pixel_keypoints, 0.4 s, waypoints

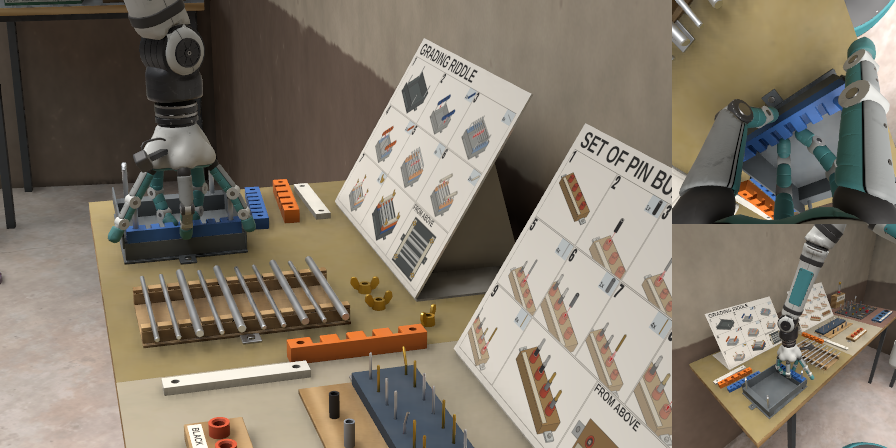R -219 1 1613, 2 95 30, -26 -29 92, 31, tips 0 -25 146, 100 -32 140, 13 18 146, -13 18 146, -90 -29 145. Base. Camera 578, -1 -94 -33

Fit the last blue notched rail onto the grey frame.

R342347494349478493345462496t500500500i511497491m500500500r499502501l480493486 B500500500
